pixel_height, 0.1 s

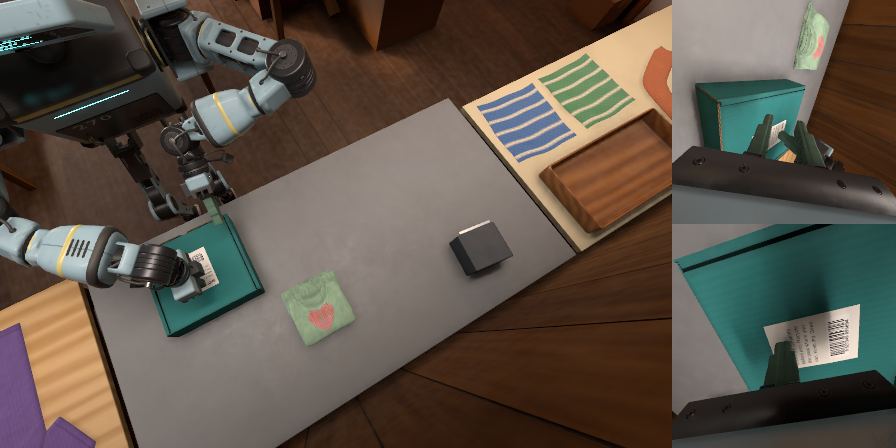R -331 869 143, 8 100 -2, -46 5 88, 0. L -284 805 300, 32 60 -73, 26 -80 -54, 31. Base. Camera 956, 2 94 34, 100 -2 0

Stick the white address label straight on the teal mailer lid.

R200283084500500500502 L225215153503501501503
